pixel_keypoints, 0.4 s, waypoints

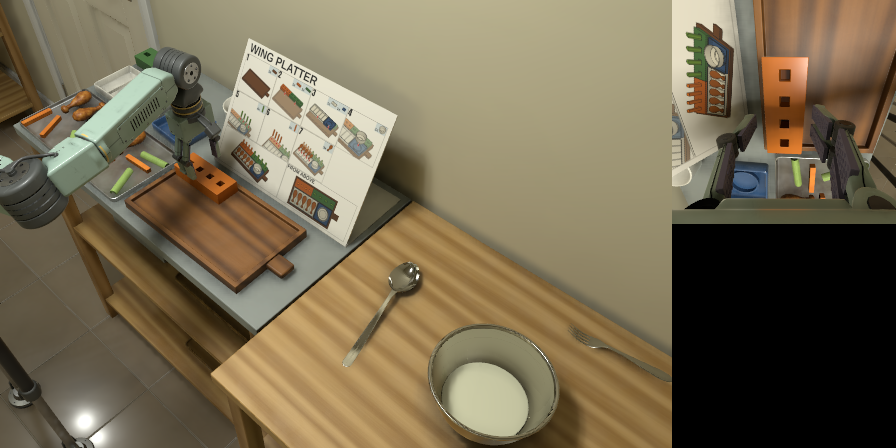R -299 -142 1424, 3 65 76, -66 58 -47, 69. Base. Camera 1035, 0 -68 -74

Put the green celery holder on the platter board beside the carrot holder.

R342283563367333559337361560 B500500500
